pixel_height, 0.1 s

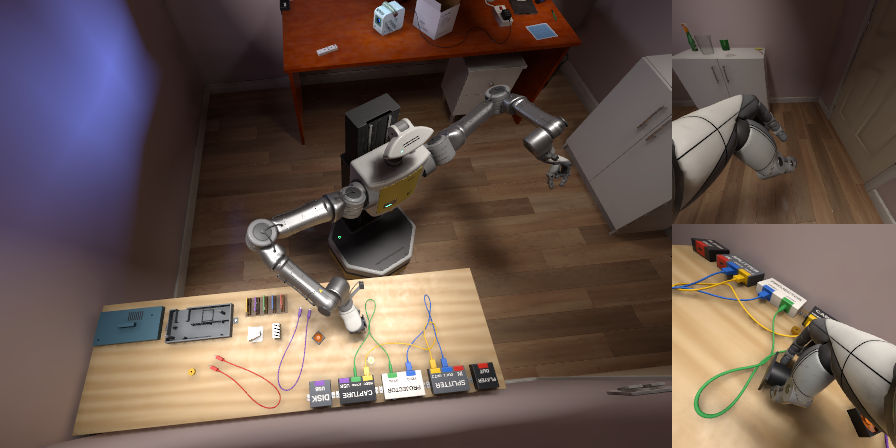R 56 1297 204, 20 98 6, 30 0 -95, 24, tips 14 20 134, 16 74 136, 7 47 72, -11 45 64. L 880 1093 721, 16 82 -55, -96 0 -29, 16, tips 15 -28 134, 16 -74 136, 7 -47 80, -11 -43 71. Base. Camera 1335, -3 89 45, 100 3 0

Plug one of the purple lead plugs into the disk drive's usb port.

R359322044500500500512t499492500i500512500m500500504r500499504 L556183242500500500499t500500500i500501500m500500500r500500500 B500500500
